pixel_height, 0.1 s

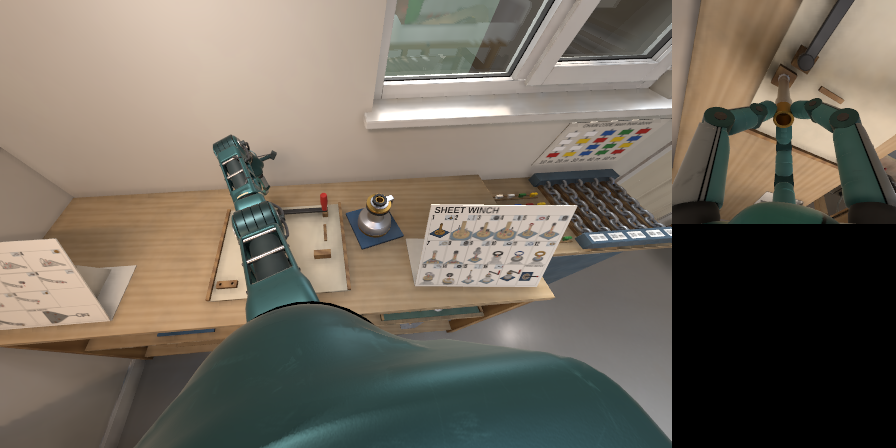R -284 610 562, 0 100 0, 9 0 -100, 16, tips 0 -18 152, 15 8 152, -13 7 151. Base. Camera 768, 0 83 56, 100 0 0

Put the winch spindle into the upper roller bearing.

R256187172500500500485t500513494i483491490m513492492 B500500500
